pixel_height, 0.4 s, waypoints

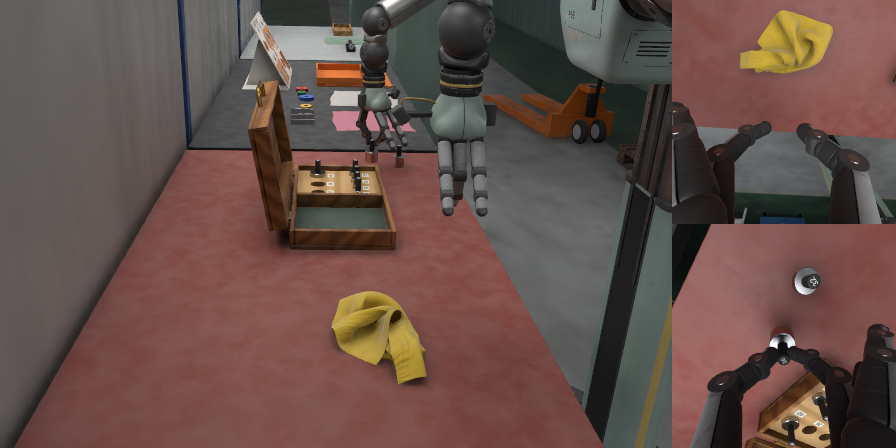R 114 527 1814, 3 100 -4, 72 -5 -69, 7, tips 0 -14 144, 23 92 138, 0 11 146, -23 89 140. L 180 352 956, 0 100 0, -2 0 100, 28, tips 0 24 145, 23 -101 131, 0 -22 147, -23 -101 131. Base. Camera 611, 1 40 92, 100 -2 0

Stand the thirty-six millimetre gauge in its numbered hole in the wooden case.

R367118148500509500493t500514494i500496502m500480490r500501500 L451189258500500500501t500500500i500498498m500500500r500498498 B500500500
